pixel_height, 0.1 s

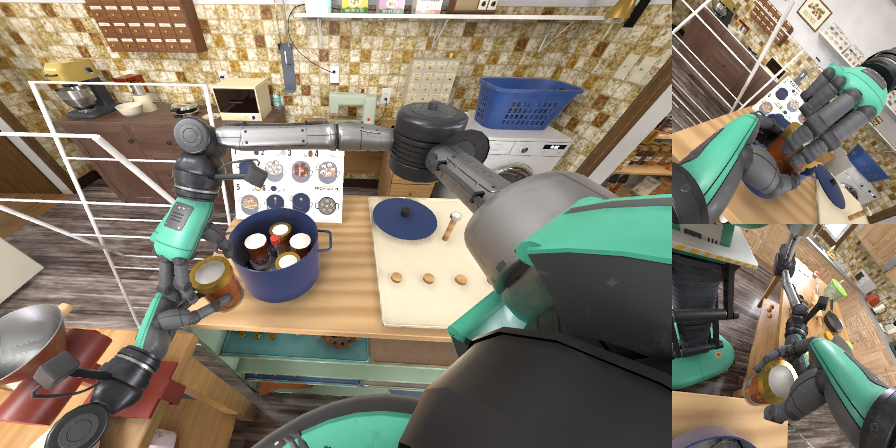R -222 335 233, -1 100 3, -37 2 -93, 80, tips 15 0 125, 24 95 126, 6 95 126, -10 41 66, -22 39 59. L -224 380 233, 77 13 63, 63 1 -78, 56, tips 14 -12 124, 21 -83 126, 4 -84 125, -13 -85 122, -28 -80 109. Base. Head -32 42. Camera 600, 0 68 73, 100 -1 0

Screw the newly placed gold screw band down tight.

R208271266500446499495t500503500i500499500m500497500r500499500l501500500 L216285222500500500485t502455486i499525495m500516497r501507499l500501500
